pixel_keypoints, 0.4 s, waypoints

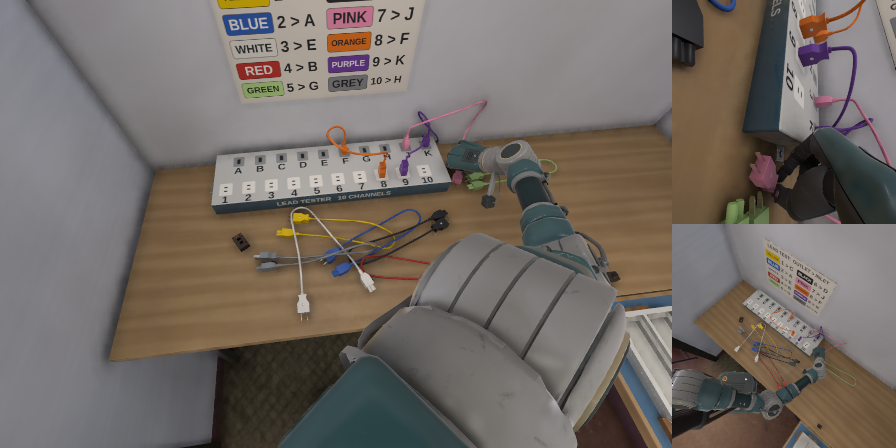R 352 -164 905, 25 0 97, -90 -37 23, 0, tips 15 38 123, 17 55 125, 6 44 66, -10 41 59, -21 40 54. Base. Head -45 57. Camera 693, 0 -54 -84

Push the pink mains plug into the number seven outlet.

R626402501629419497611411504t500478501i498523500m500500505r500499505l501499506 B500500499
